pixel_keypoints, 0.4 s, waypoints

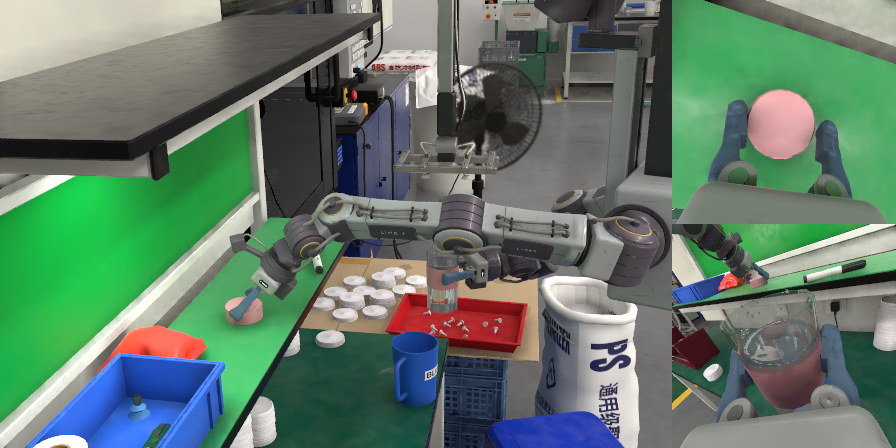R 213 96 1612, -97 11 -21, -24 -32 92, 70. L -164 143 1426, -62 68 40, 23 -34 91, 71. Base. Camera 937, -4 -94 -33

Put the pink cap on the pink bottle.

R655561485604578497596563477 L447541497415594493401619501 B500500500
